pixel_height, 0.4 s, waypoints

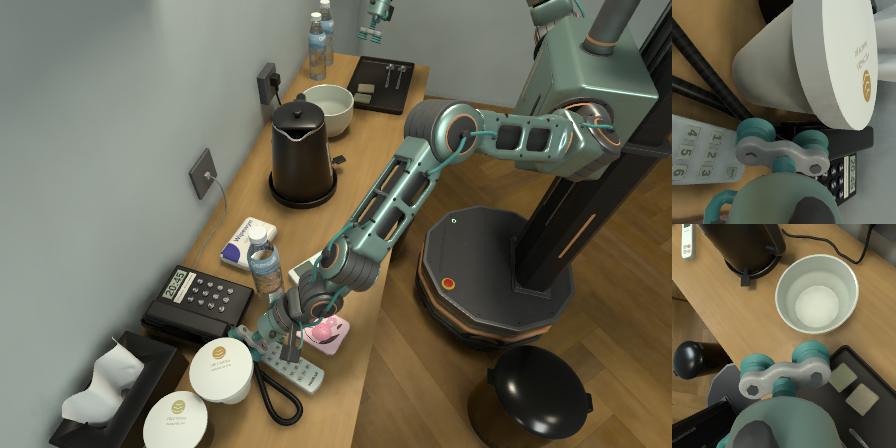R 91 504 1035, -29 84 -46, -71 13 69, 40. L -164 704 277, -75 61 -24, -65 -65 39, 40. Camera 748, 1 78 63, 100 -1 0

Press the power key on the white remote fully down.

R367039244 L245342057500500500500
